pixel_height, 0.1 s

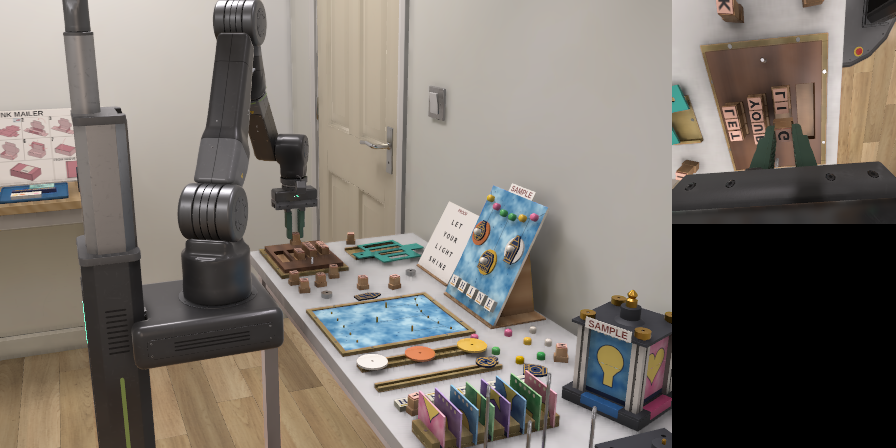R -111 574 1866, 0 100 0, -94 0 -34, 19. Base. Camera 653, 0 28 96, 100 1 0

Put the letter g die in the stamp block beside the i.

R294233076500500500481 B500500500
